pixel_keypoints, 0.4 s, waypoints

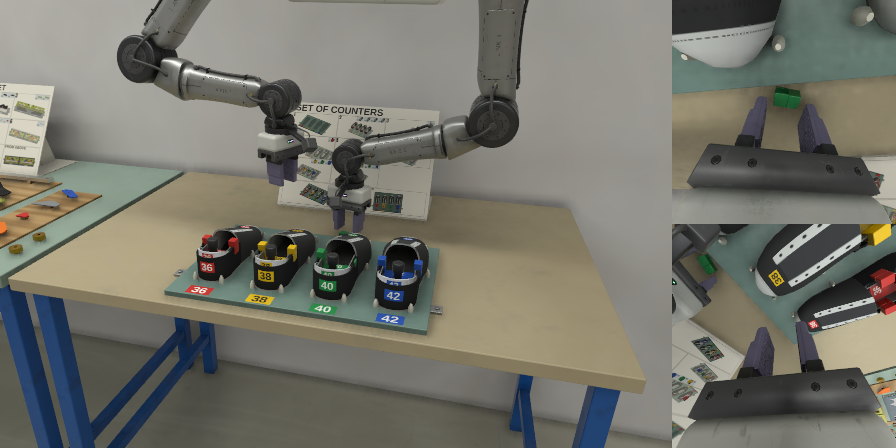R -118 -104 1160, -1 92 40, -63 30 -71, 30. L 31 2 1282, -1 92 40, -86 -21 46, 41. Base. Camera 538, 2 -92 -39

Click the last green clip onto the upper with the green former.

R444349499454425500438433500 L513440505501505505522513505 B500500500
